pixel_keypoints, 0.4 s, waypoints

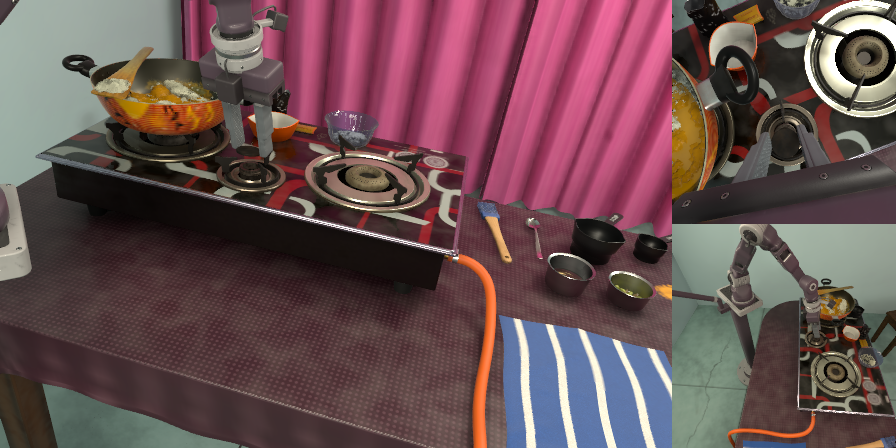R -133 -128 861, 0 69 72, 91 30 -29, 39. Camera 535, 11 -85 -52

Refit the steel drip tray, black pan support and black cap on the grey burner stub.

R408299520404390517430401521
